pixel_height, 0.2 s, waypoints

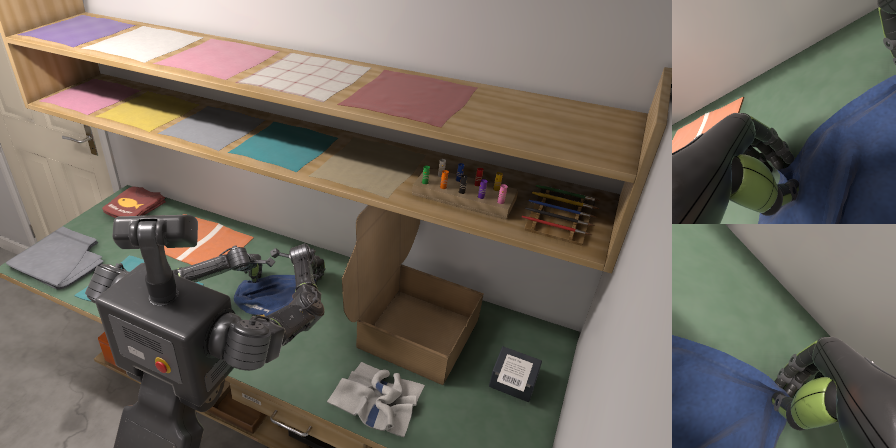R -97 1369 1580, 1 100 0, 27 0 96, 0, tips 16 42 122, 21 57 125, 4 56 125, -13 53 122, -27 54 109. L -285 1365 1581, 3 100 8, -10 9 -99, 18, tips 15 -29 124, 21 -62 125, 4 -63 125, -12 -63 121, -27 -65 110. Base. Camera 1384, 0 58 82, 100 0 0

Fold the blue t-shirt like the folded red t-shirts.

R308279012499500500501t501510497i499493498m501496499r500501500l500501500 L255278015500500500482t502483496i499509498m500505499r500505500l500506500 B499500500
